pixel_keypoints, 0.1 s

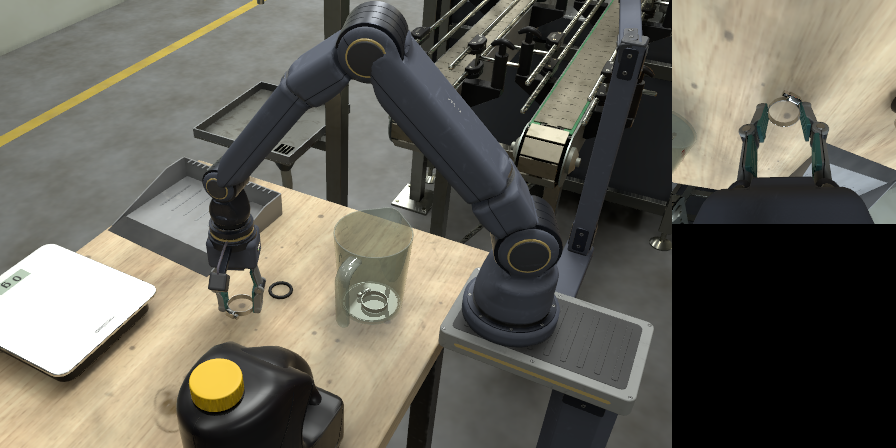R -149 120 1082, 0 80 60, -100 -3 5, 41. Camera 782, 0 -80 -60

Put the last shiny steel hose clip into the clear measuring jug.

R400487475424581478391582475
